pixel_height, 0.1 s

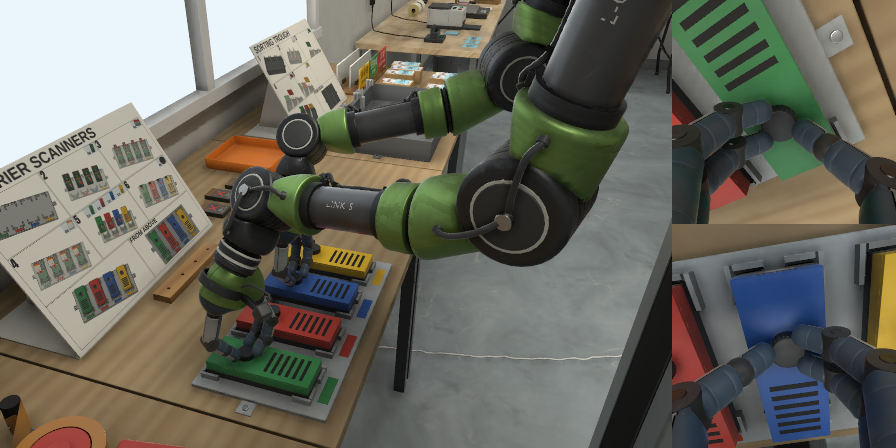R -74 569 775, 3 100 3, 37 -4 93, 12, tips 0 -15 144, 12 14 145, -12 16 146. L -137 570 594, 4 100 2, -81 4 -59, 12, tips 0 14 144, 12 -17 146, -12 -14 146. Base. Camera 623, 0 52 86, 100 0 0

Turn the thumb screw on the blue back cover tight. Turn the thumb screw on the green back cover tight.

R292274052499560502488t500521490i500484493m500479491 L243347052501560502488t500479490i500520492m500517493 B500500500
